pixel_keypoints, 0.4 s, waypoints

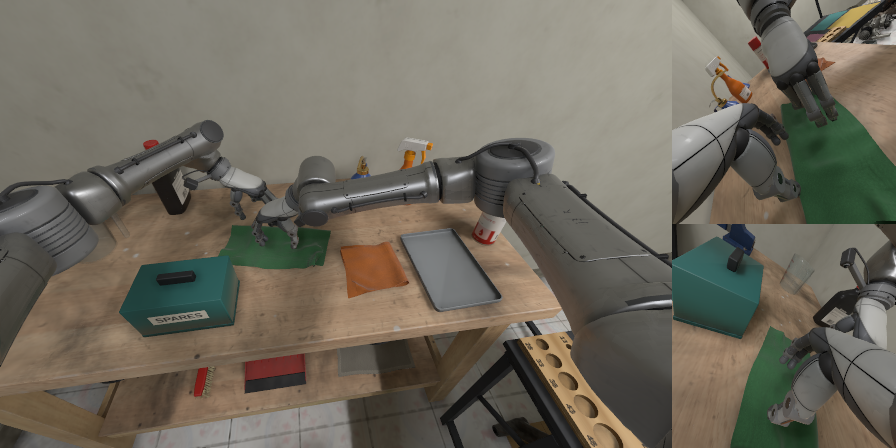R -152 48 708, -2 74 67, -97 -19 18, 66, tips 12 9 134, 26 92 135, 7 92 135, -11 43 71. L -227 -24 774, 3 74 67, -100 7 -4, 66, tips 12 -10 134, 26 -92 135, 7 -92 135, -11 -43 71. Base. Head -8 42. Camera 734, 0 -74 -67

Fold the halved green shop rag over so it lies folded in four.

R425480513450534519415529505t500500500i500500500m500500500r500500500 L429442522421492524453493514t500500500i500500500m500500500r500500500 B500500500
